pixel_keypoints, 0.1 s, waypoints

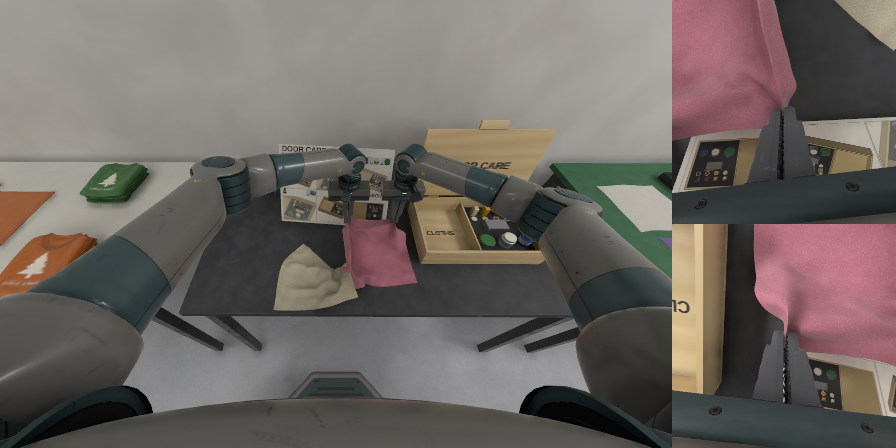R 211 -20 867, 1 61 79, -100 1 1, 3. L 41 -19 867, 1 61 79, -100 0 1, 2. Base. Head 0 52. Camera 772, 0 -61 -79

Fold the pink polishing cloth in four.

R570470450565500465555500462 L513472446509503459512503459 B500500500 E501500
